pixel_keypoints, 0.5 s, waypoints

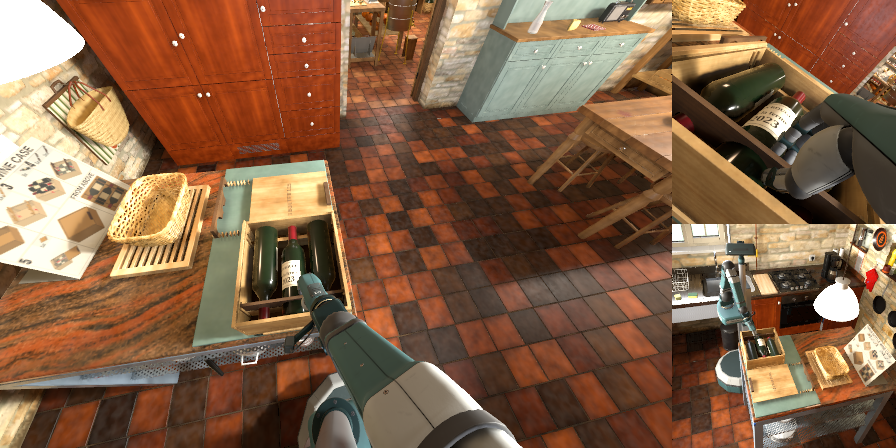R -85 197 605, -25 49 84, -26 -86 43, 15, tips 16 32 125, 21 62 125, 4 62 126. Base. Head 75 55. Camera 1642, 0 -57 -82

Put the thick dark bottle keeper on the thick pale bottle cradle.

R477567369470595400468578394t500500500i500500500m500500500 B500500500 E499500
